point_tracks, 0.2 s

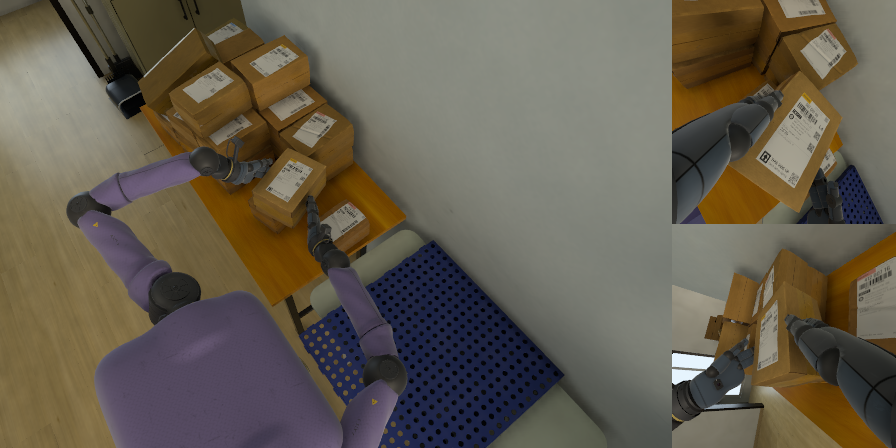R -125 -32 1163, -91 -40 13, 32 -46 83, 30, tips 52 88 63, 26 134 79, 7 134 79. L -164 -116 1187, 88 42 19, 10 25 -96, 29, tips 52 -88 63, 26 -133 81, 7 -133 81. Camera 1198, -4 -51 -86
0: (329.0, 229.4, 1.147)
1: (284.1, 215.3, 1.142)
2: (291.8, 207.1, 1.184)
3: (0.052, 0.088, 0.063)
4: (0.026, 0.134, 0.079)
5: (0.007, 0.134, 0.079)
10: (233.1, 160.3, 1.164)
11: (274.0, 181.7, 1.164)
12: (274.7, 178.9, 1.211)
13: (0.052, -0.088, 0.063)
14: (0.026, -0.133, 0.081)
15: (0.007, -0.133, 0.081)

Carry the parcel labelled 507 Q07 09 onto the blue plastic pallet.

0: (326.5, 230.8, 1.140)
1: (281.9, 216.7, 1.137)
2: (286.8, 210.7, 1.165)
3: (0.051, 0.088, 0.064)
4: (0.026, 0.122, 0.093)
5: (0.007, 0.122, 0.093)
10: (238.6, 164.5, 1.160)
11: (279.1, 186.0, 1.161)
12: (280.0, 184.2, 1.194)
14: (0.026, -0.118, 0.097)
15: (0.007, -0.118, 0.097)
